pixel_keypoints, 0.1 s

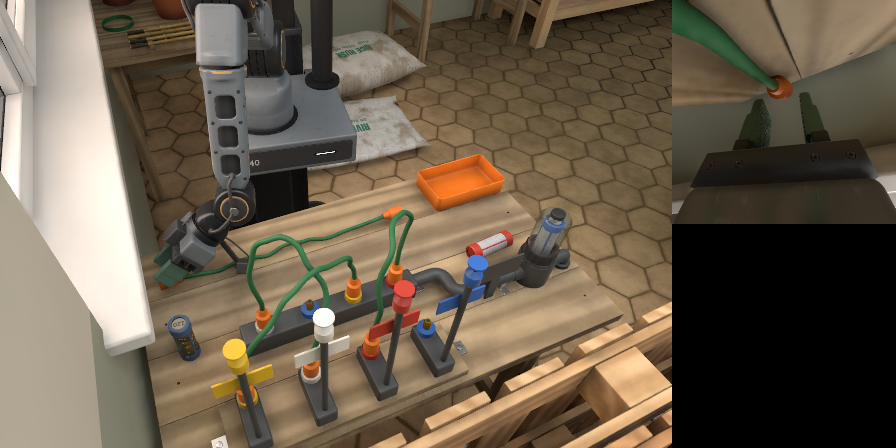R -310 82 891, -72 66 23, 28 57 -77, 38. Base. Camera 752, 1 -68 -73

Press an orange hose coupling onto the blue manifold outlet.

R375511511332568494333578527 B500500500
